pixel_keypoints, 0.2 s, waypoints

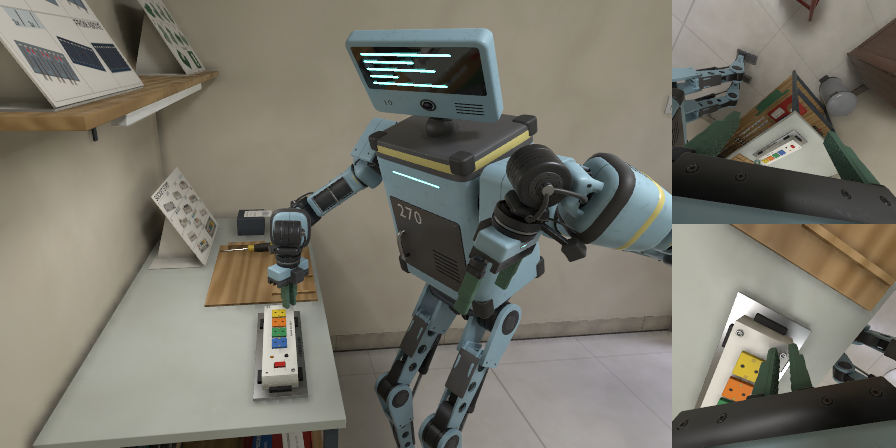R -131 219 1272, -2 93 35, 66 -26 71, 14. L 236 109 723, -18 84 51, -74 23 -63, 110. Base. Camera 715, 2 -94 -35

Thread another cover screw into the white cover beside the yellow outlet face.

R452556499452619496452609502 L674507500623622499665582500 B500500500
